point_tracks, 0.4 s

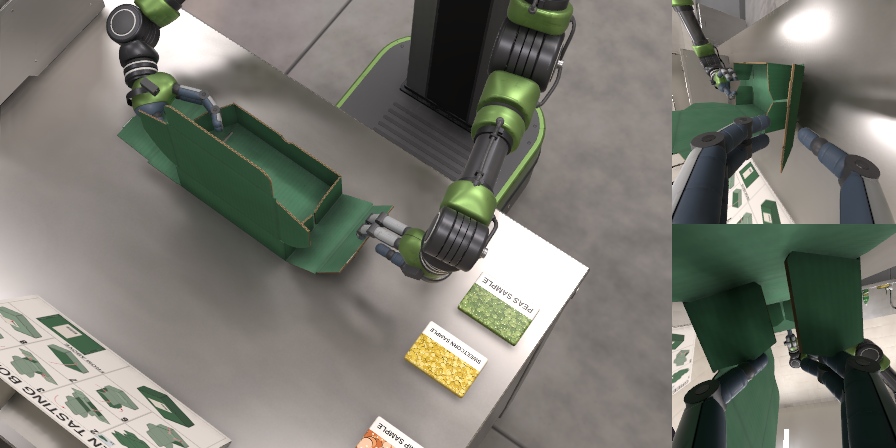R -225 -155 1894, 79 60 -15, 62 -76 19, 34, tips 0 -26 145, 12 25 146, -12 25 147. L 64 26 1762, -62 -19 76, 50 65 57, 30, tips 0 24 145, 12 -23 147, -12 -23 147. Base. Camera 1752, -1 -40 -92
0: (151.1, 92.3, 1.912)
1: (194.1, 144.7, 1.889)
2: (214.3, 121.0, 1.899)
3: (0.000, -0.026, 0.145)
4: (0.012, 0.025, 0.146)
5: (-0.012, 0.025, 0.147)
10: (426.7, 254.7, 1.671)
11: (382.5, 248.9, 1.776)
12: (367.6, 228.8, 1.747)
13: (0.000, 0.024, 0.145)
14: (0.012, -0.023, 0.147)
15: (-0.012, -0.023, 0.147)
base: (0.000, 0.000, 0.000)

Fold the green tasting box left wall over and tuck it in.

0: (153.4, 95.6, 1.923)
1: (194.8, 149.6, 1.899)
2: (218.1, 121.8, 1.910)
3: (0.000, -0.035, 0.147)
4: (0.012, 0.025, 0.147)
5: (-0.012, 0.025, 0.146)
10: (442.1, 248.2, 1.702)
11: (388.8, 251.4, 1.800)
12: (365.7, 247.6, 1.745)
13: (0.000, 0.033, 0.145)
14: (0.012, -0.032, 0.147)
15: (-0.012, -0.032, 0.147)
